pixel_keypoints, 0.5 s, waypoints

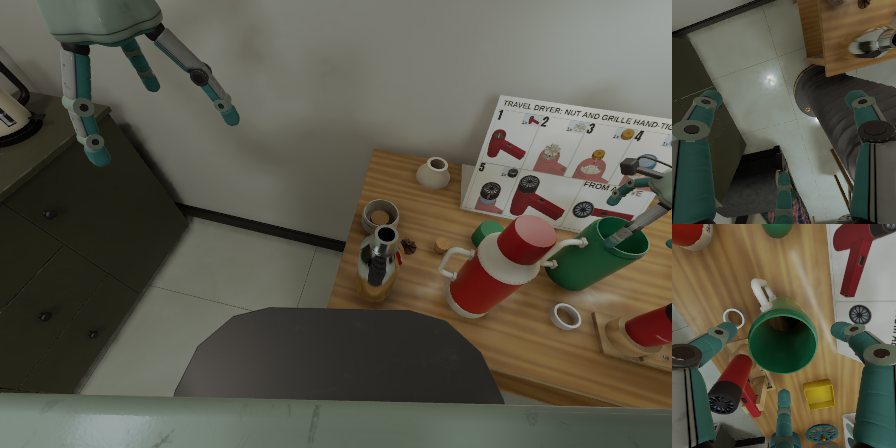R 573 6 555, 0 57 82, 88 -40 27, 116, tips 0 -66 146, 57 33 146, -57 33 147. L -208 -131 343, 0 58 82, 100 1 -1, 142, tips 0 82 147, 71 -41 147, -71 -41 147. Base. Camera 656, 0 -57 -82

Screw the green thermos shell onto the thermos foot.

R854441501772525501815483501t500500500i500500500m500499500 L255150499393336500259334500 B500500500
